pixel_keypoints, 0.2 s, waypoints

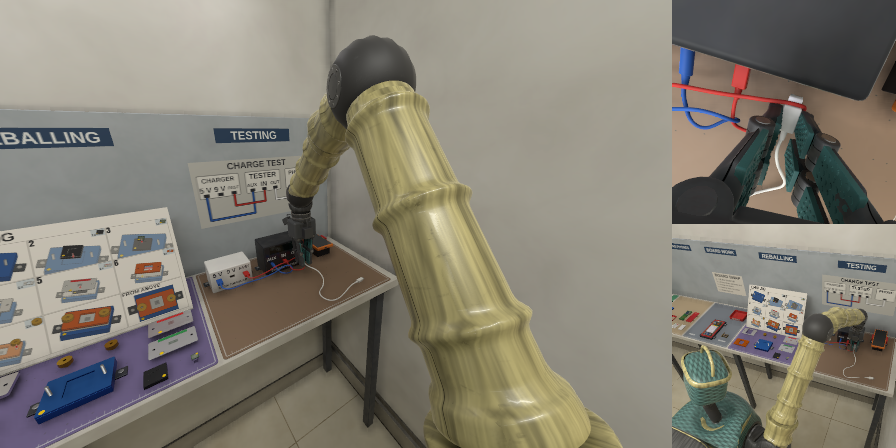R -114 119 858, 0 93 36, 81 -21 55, 15. Base. Camera 475, 0 -93 -36

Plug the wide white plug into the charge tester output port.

R464501502463549507468547498 B500500500
